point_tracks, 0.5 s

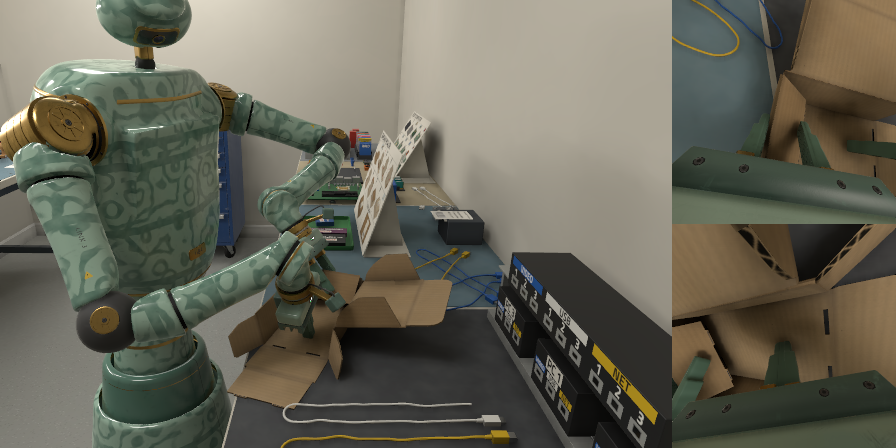R -55 213 954, 13 75 65, -29 66 -69, 0. L -9 132 1066, 57 82 3, -32 26 -91, 39. Base. Camera 1340, 2 -94 -34
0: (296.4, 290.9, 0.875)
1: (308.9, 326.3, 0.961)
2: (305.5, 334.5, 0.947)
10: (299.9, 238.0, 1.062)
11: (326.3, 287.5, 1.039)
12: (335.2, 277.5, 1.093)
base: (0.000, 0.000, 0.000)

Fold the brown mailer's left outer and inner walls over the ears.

0: (297.6, 295.0, 0.879)
1: (308.9, 330.0, 0.965)
2: (305.5, 338.2, 0.951)
10: (304.7, 242.4, 1.073)
11: (331.6, 290.6, 1.059)
12: (338.6, 281.3, 1.104)
